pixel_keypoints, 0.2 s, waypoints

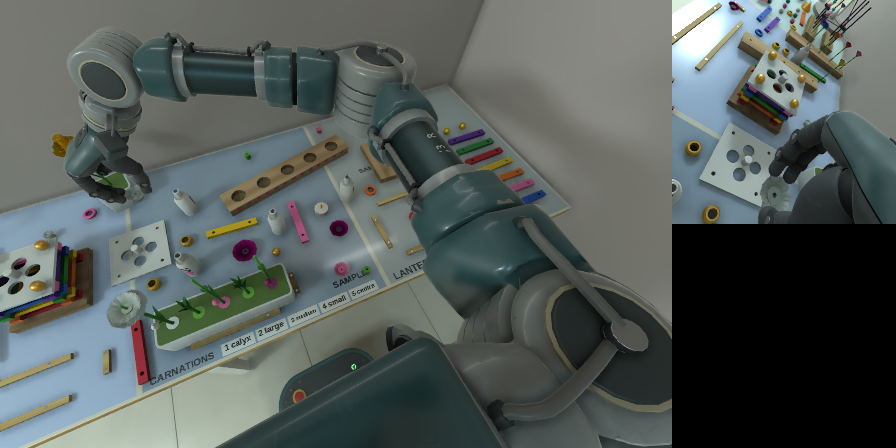R -366 -58 487, -1 47 88, -95 28 -16, 27, tips 15 21 125, 24 62 125, 6 65 125, -10 41 59, -22 40 54. Base. Head -26 60. Camera 618, 0 -49 -87

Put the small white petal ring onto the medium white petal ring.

R218400406293468427272480426t500506499i500500500m501496499r500500500l500500500 B500500500
